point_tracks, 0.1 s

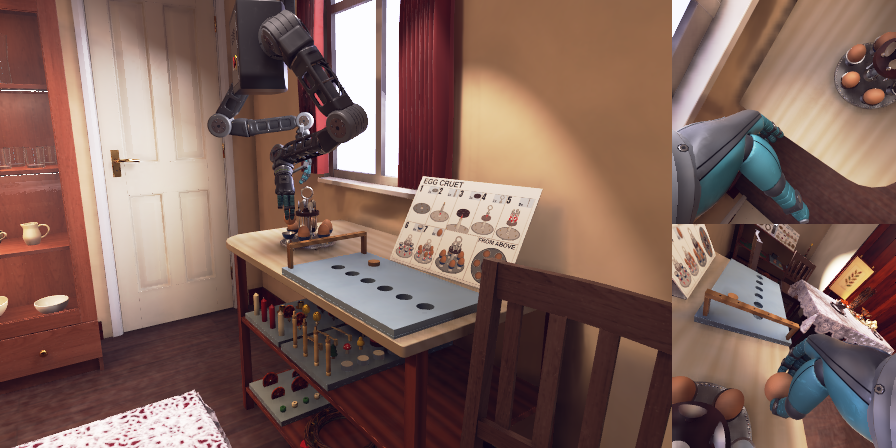R -161 -33 1589, 2 98 21, 10 21 -97, 36, tips 15 22 124, 24 73 125, 6 72 125, -10 41 60. L -189 -221 1954, -69 72 6, -71 -65 -29, 96, tips 15 12 123, 21 -106 124, 4 -106 125, -13 -107 122. Base. Camera 436, -1 -98 -21
0: (287.0, 179.0, 1.563)
1: (288.4, 212.1, 1.616)
2: (288.5, 215.1, 1.561)
3: (0.015, 0.022, 0.124)
4: (0.024, 0.073, 0.125)
5: (0.006, 0.072, 0.125)
6: (-0.010, 0.041, 0.060)
10: (310.0, 150.5, 1.947)
11: (280.6, 161.9, 1.937)
12: (300.6, 180.4, 1.971)
13: (0.015, 0.012, 0.123)
14: (0.021, -0.106, 0.124)
15: (0.004, -0.106, 0.125)
16: (-0.013, -0.107, 0.122)
base: (0.000, 0.000, 0.000)

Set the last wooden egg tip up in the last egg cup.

0: (285.5, 180.7, 1.618)
1: (286.7, 213.0, 1.663)
2: (286.6, 215.2, 1.623)
3: (0.016, 0.028, 0.124)
4: (0.023, 0.069, 0.125)
5: (0.006, 0.070, 0.124)
10: (310.0, 150.6, 1.947)
11: (280.7, 161.9, 1.937)
12: (300.7, 180.4, 1.971)
